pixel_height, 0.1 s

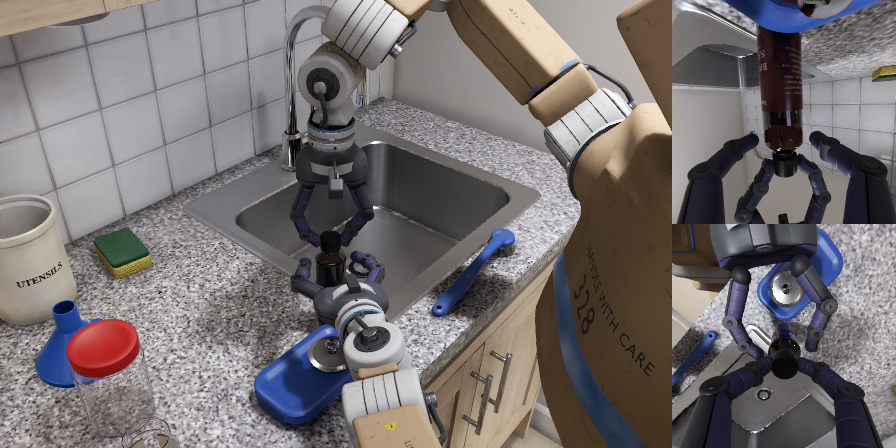R -3 501 695, 0 100 0, -100 0 -3, 21, tips 0 -18 145, 0 20 146. L -2 537 685, -22 17 96, -97 0 -22, 56, tips 0 37 146, 0 -36 147. Camera 832, 0 57 82, 100 -1 0

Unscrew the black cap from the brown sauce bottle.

R330229344500500500485t500530484i500457473 L331260296500500500498t500499500i500500500
